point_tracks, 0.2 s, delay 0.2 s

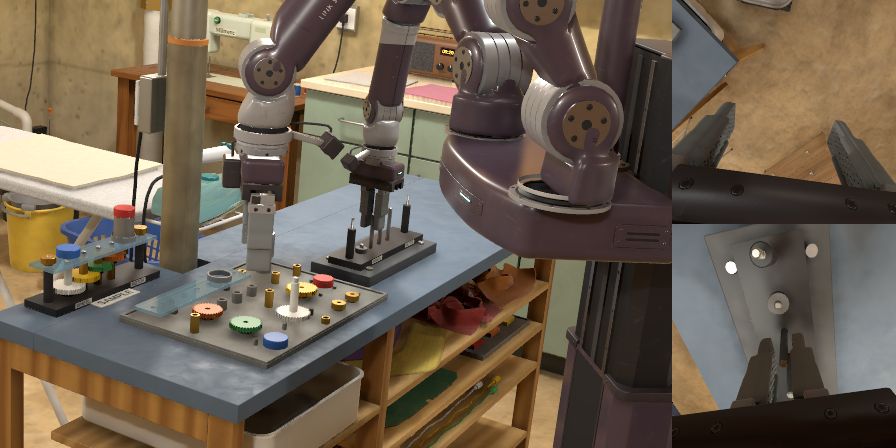R 72 -4 2191, -8 96 28, -86 -21 47, 18. L -100 29 1392, -8 95 29, 13 30 -95, 94. Base. Camera 712, 8 -95 -29
0: (377.2, 161.1, 2.158)
1: (380.3, 222.8, 2.182)
2: (363.1, 218.7, 2.200)
10: (260.7, 152.1, 1.357)
11: (257.6, 261.1, 1.338)
12: (252.1, 232.1, 1.446)
base: (0.000, 0.000, 0.000)

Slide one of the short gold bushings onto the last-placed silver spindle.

0: (378.7, 141.5, 2.144)
1: (382.4, 203.9, 2.168)
2: (363.8, 199.7, 2.188)
10: (260.7, 152.2, 1.357)
11: (257.7, 261.3, 1.337)
12: (252.2, 232.1, 1.445)
